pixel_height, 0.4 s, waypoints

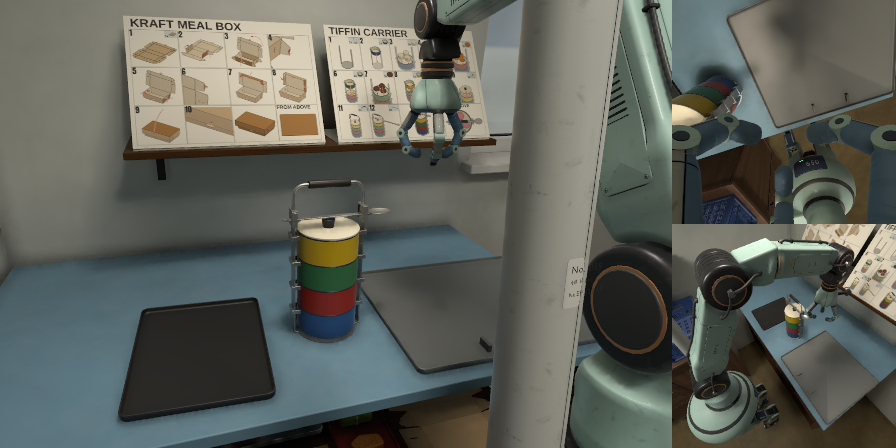R 192 204 874, 3 100 -7, 84 -7 -54, 46, tips 0 -31 132, 27 15 132, -27 16 132. Base. Camera 545, 1 37 93, 100 -3 0

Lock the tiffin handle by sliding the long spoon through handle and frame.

done
